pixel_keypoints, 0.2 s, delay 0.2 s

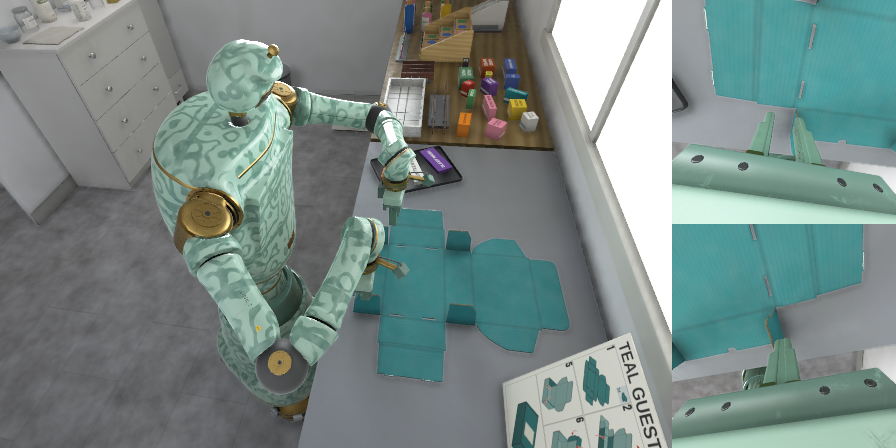R 70 168 986, 8 68 73, -18 73 -66, 0. L 164 -20 1171, 7 70 71, -26 70 -66, 26. Base. Camera 927, -7 -70 -72

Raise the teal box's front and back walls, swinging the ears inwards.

R526503554530546550529559546 L592434473580494474595473477
